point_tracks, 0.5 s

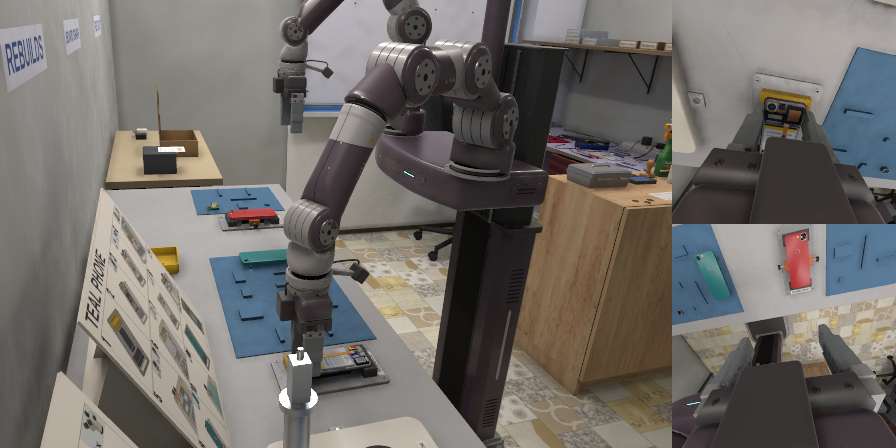R -114 -253 1358, -6 93 35, -32 -35 88, 94. L -48 210 847, -6 93 35, -32 -35 88, 55. Base. Camera 534, 6 -93 -35
0: (291.5, 74.6, 1.316)
1: (295.8, 127.7, 1.308)
2: (284.7, 119.2, 1.408)
10: (307.7, 288.3, 0.805)
11: (298.3, 342.7, 0.880)
12: (311.0, 369.9, 0.814)
base: (0.000, 0.000, 0.000)

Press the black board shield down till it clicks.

0: (291.5, 74.5, 1.316)
1: (295.9, 127.7, 1.308)
2: (284.7, 119.2, 1.408)
10: (312.9, 283.2, 0.804)
11: (303.1, 338.1, 0.880)
12: (316.2, 364.9, 0.813)
